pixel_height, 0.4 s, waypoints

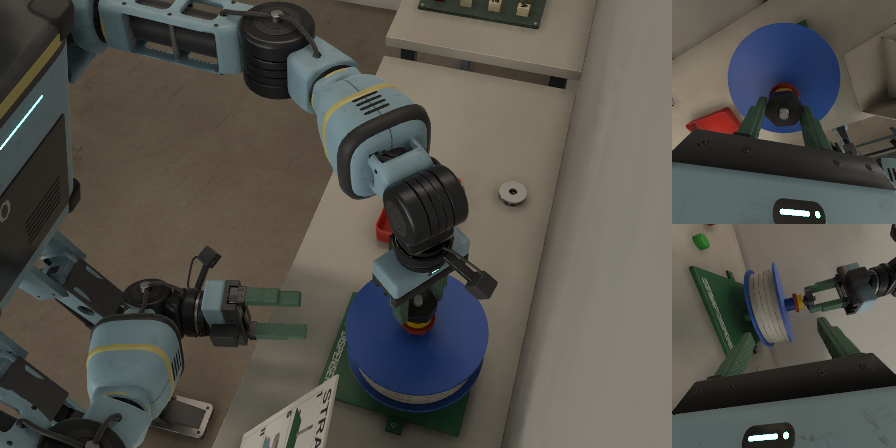R -105 900 495, 100 1 -6, 1 -100 -2, 88. L 63 832 473, 0 100 0, -83 0 -56, 47. Base. Camera 1020, -4 81 59, 100 5 0

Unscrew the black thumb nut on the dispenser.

R294315121 L417302188500399500490 B500500500
